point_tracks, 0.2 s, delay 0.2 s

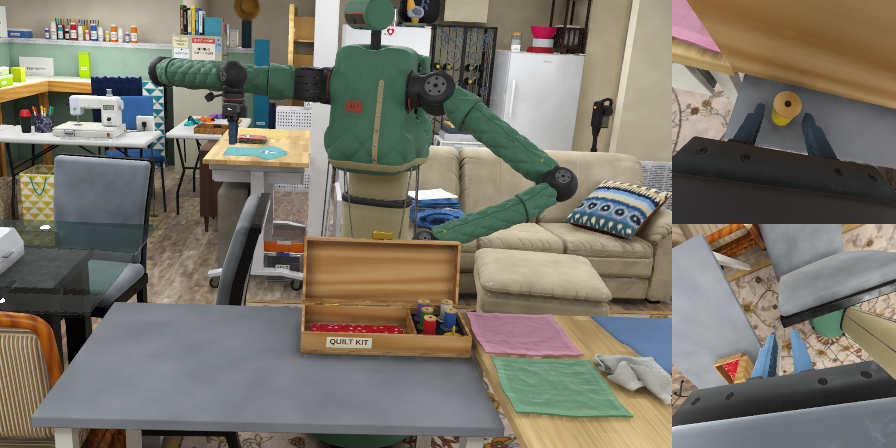R -333 -272 2191, -5 96 28, 8 -27 96, 20. L 283 244 2071, -1 86 -50, -100 -4 -4, 52. Base. Camera 836, 5 -96 -28
0: (232.4, 101.9, 2.158)
1: (230.8, 140.2, 2.172)
2: (233.6, 138.3, 2.210)
10: (425.2, 267.6, 2.132)
11: (415.6, 302.4, 2.070)
12: (439.1, 303.1, 2.073)
base: (0.000, 0.000, 0.000)

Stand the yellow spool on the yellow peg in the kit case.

0: (232.4, 101.9, 2.158)
1: (230.7, 140.2, 2.172)
2: (233.5, 138.3, 2.210)
10: (425.6, 269.1, 2.121)
11: (416.0, 304.1, 2.060)
12: (439.6, 304.8, 2.063)
